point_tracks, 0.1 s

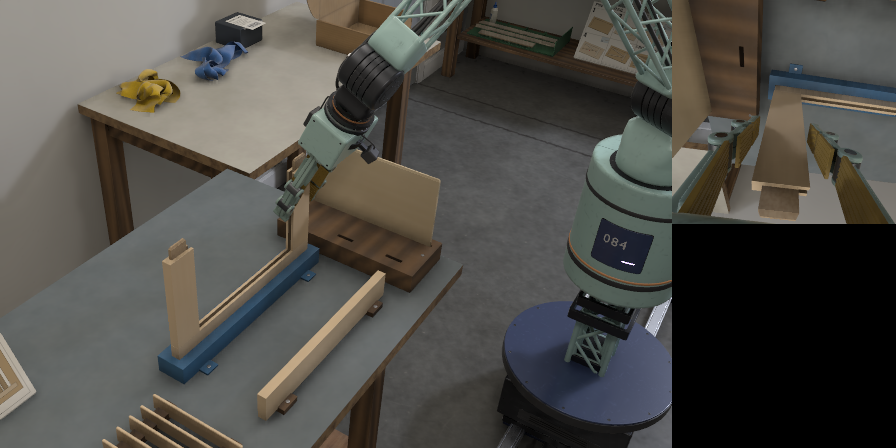R -77 -51 1541, -40 59 70, -53 47 -70, 78. Base. Camera 1037, 5 -81 -58
0: (320.0, 158.9, 1.457)
1: (310.3, 187.1, 1.575)
2: (282.4, 208.9, 1.506)
base: (0.000, 0.000, 0.000)

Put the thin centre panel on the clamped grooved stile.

0: (322.3, 157.6, 1.452)
1: (312.4, 186.0, 1.571)
2: (284.5, 207.8, 1.501)
